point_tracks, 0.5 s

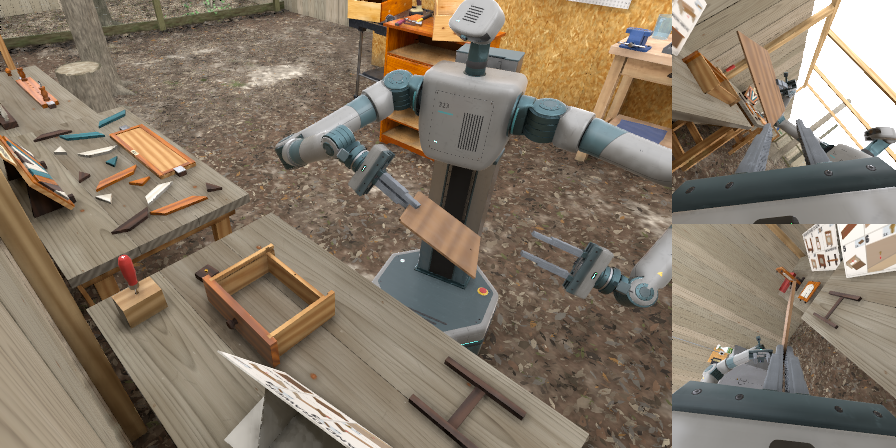R 187 -43 1043, 70 66 -27, -51 73 46, 5. L 488 53 1068, -89 -43 17, 37 -88 -31, 45. Base. Camera 911, 0 -79 -62
0: (376.1, 174.5, 1.075)
1: (414.9, 201.7, 1.037)
2: (408.9, 209.2, 1.049)
10: (577.7, 265.7, 1.048)
11: (537.2, 232.9, 1.058)
12: (524.0, 255.2, 1.078)
base: (0.000, 0.000, 0.000)

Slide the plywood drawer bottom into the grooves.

0: (369.2, 137.6, 1.092)
1: (408.2, 163.3, 1.066)
2: (403.2, 169.7, 1.073)
10: (541.3, 263.3, 1.069)
11: (511.0, 225.4, 1.059)
12: (493.5, 245.1, 1.079)
